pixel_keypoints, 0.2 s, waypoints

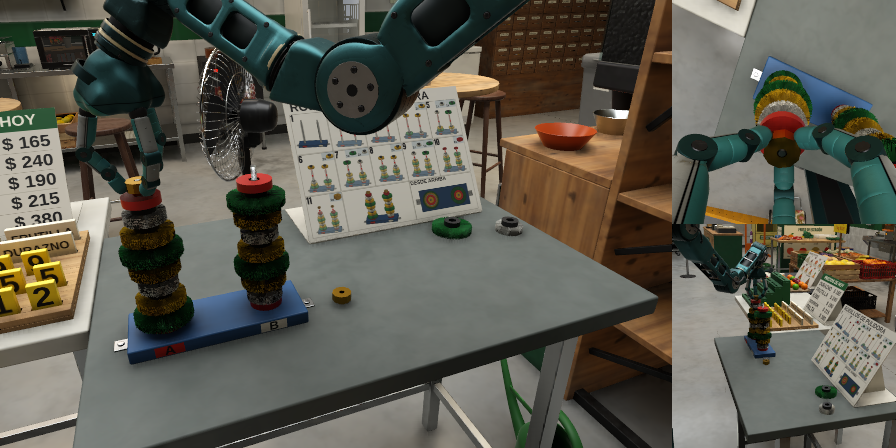R -255 -56 614, 2 91 42, 97 -13 22, 24, tips 0 -21 152, 16 9 151, -18 10 152. Base. Camera 452, -2 -91 -42

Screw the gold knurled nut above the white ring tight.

R283291498291434507313434490t500513494i485492491m517491490 B500500500
